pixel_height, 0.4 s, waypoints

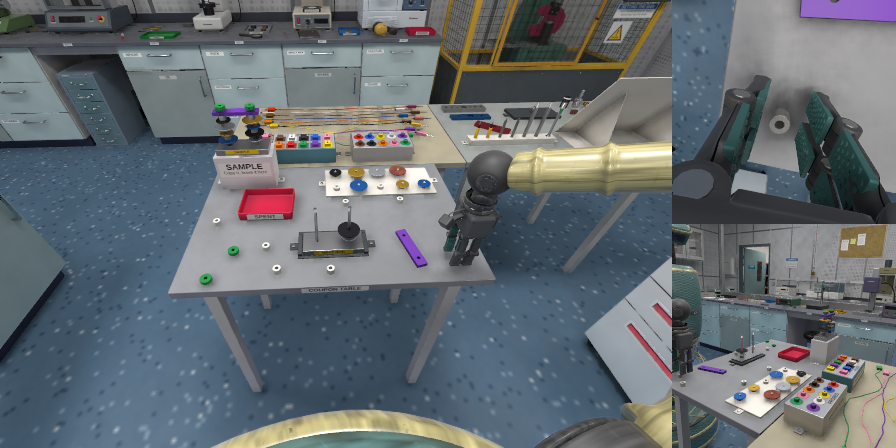R 300 559 497, 0 100 1, -5 -1 100, 35. Camera 595, 0 68 73, 100 0 0

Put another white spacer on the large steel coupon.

R456253027500500500500
